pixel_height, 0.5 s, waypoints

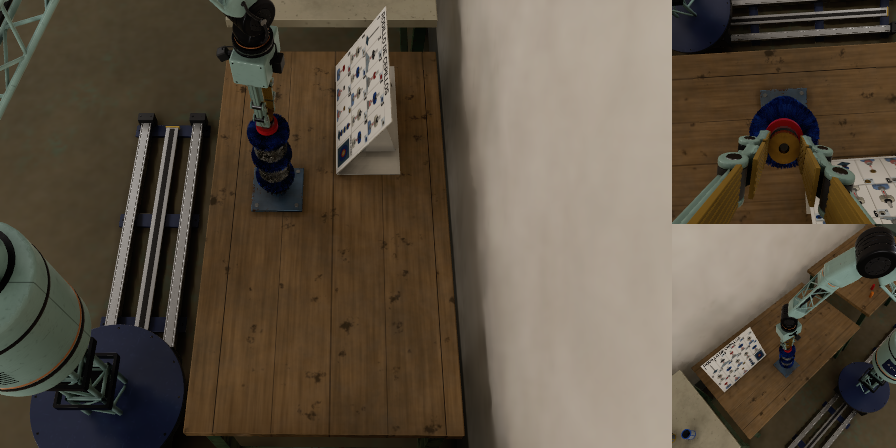R -190 1334 1030, 0 100 0, 21 0 98, 37. Base. Camera 1712, -1 88 47, 100 1 0

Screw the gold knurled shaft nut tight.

R264110378500557500492 B500500500
